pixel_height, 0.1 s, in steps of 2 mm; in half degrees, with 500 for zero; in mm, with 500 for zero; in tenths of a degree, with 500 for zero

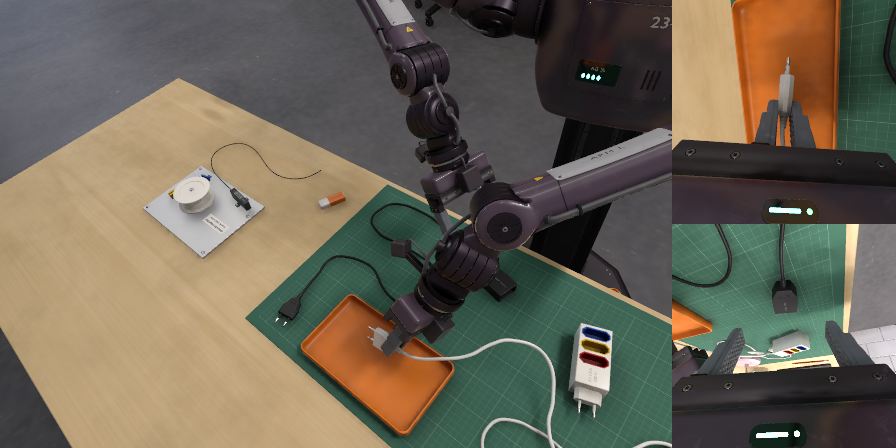R 153 620 509, 30 81 -50, 85 1 53, 90. L -8 679 330, -53 84 -14, 67 51 53, 12. Base. Camera 1584, -11 74 66, 99 15 0

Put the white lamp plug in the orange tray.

R472221486501500500500 L392350444500500500488 B500500500
